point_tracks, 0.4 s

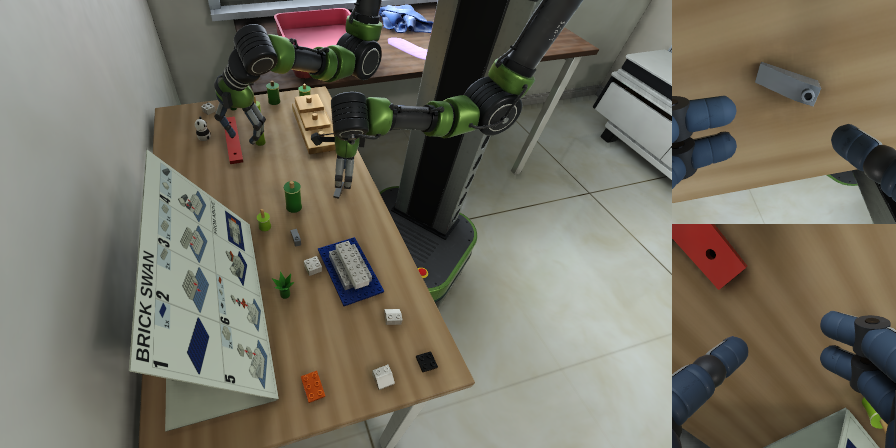R -240 -232 960, -2 65 76, 96 21 -16, 43, tips 0 -31 145, 12 30 147, -12 30 147. L 20 -123 965, -6 66 75, 7 -75 66, 52, tips 0 35 132, 12 -34 133, -12 -34 134. Base. Camera 1464, 2 -65 -76
0: (233.1, 89.9, 0.869)
1: (230.5, 130.8, 0.965)
2: (253.3, 135.1, 0.955)
3: (0.000, -0.031, 0.145)
4: (0.012, 0.030, 0.147)
5: (-0.012, 0.030, 0.147)
10: (346.4, 136.7, 0.876)
11: (343.4, 166.4, 0.989)
12: (341.8, 184.8, 0.941)
13: (0.000, 0.035, 0.132)
14: (0.012, -0.034, 0.133)
15: (-0.012, -0.034, 0.134)
base: (0.000, 0.000, 0.000)

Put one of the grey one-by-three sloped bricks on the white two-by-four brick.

0: (210.6, 69.3, 0.950)
1: (211.7, 107.3, 1.051)
2: (229.8, 113.7, 1.033)
10: (344.6, 141.5, 0.885)
11: (343.0, 169.9, 0.999)
12: (340.7, 188.6, 0.952)
13: (0.000, 0.036, 0.132)
14: (0.012, -0.035, 0.134)
15: (-0.012, -0.034, 0.133)
base: (0.000, 0.000, -0.001)
